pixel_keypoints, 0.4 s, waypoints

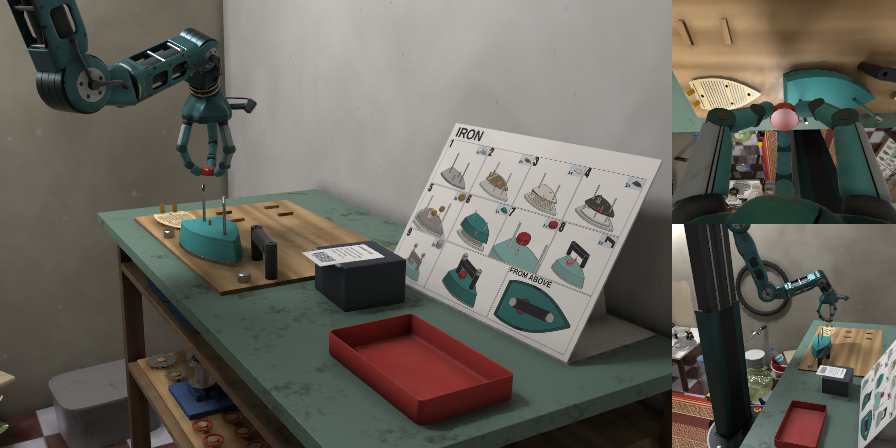R -253 -111 1478, -1 97 26, -4 26 -97, 29, tips 0 -22 152, 20 12 152, -20 11 151. Base. Camera 440, 1 -96 -26

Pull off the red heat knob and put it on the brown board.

R373376541375459535373465546t500529484i467480476m532480477 B500500500
